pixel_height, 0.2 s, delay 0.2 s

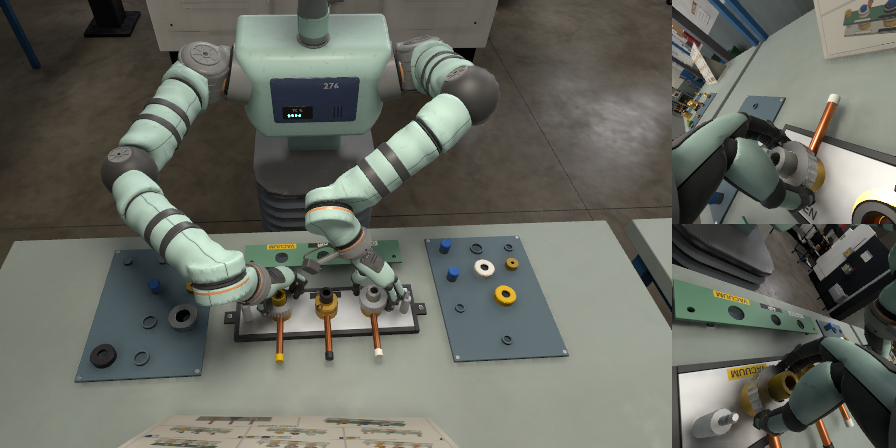R -84 716 440, 1 100 -1, 77 0 64, 50, tips 12 7 105, 20 70 105, 6 69 105. L 86 719 452, -1 100 1, -92 -1 38, 51, tips 13 -7 105, 20 -70 106, 5 -70 106. Base. Camera 771, 2 75 66, 100 -2 0

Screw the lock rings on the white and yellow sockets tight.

R280299054501501501483t501513499i499495500m500495499 L373296055499501499482t501492500i499505500m500506499 B500500500
